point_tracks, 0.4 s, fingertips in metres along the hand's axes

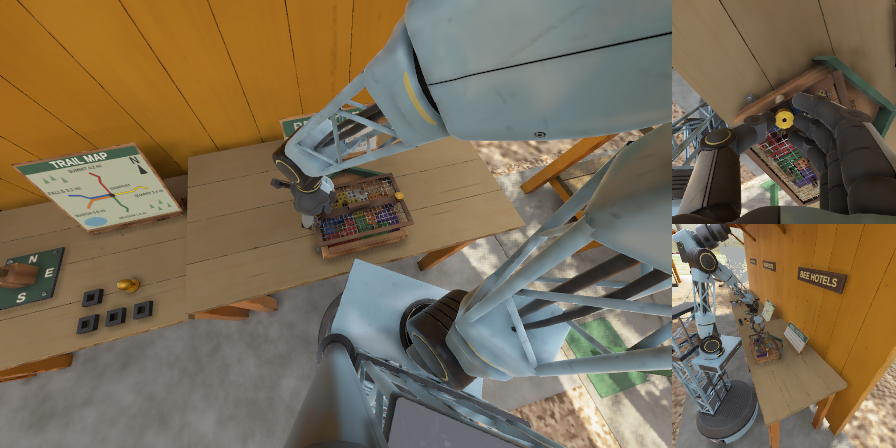R -60 -37 683, 1 33 95, 29 -91 31, 23, tips 0 -23 176, 30 19 177, 0 23 179, -30 18 177. Base. Camera 760, 0 -41 -91
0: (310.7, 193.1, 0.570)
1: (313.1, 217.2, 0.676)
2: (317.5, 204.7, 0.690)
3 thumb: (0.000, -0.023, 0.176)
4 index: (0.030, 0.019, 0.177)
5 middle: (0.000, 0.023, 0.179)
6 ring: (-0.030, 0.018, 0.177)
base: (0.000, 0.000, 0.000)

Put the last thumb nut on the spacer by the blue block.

0: (311.0, 192.6, 0.577)
1: (314.0, 215.1, 0.685)
2: (316.9, 207.5, 0.694)
3 thumb: (0.000, -0.020, 0.175)
5 middle: (0.000, 0.015, 0.177)
6 ring: (-0.030, 0.017, 0.177)
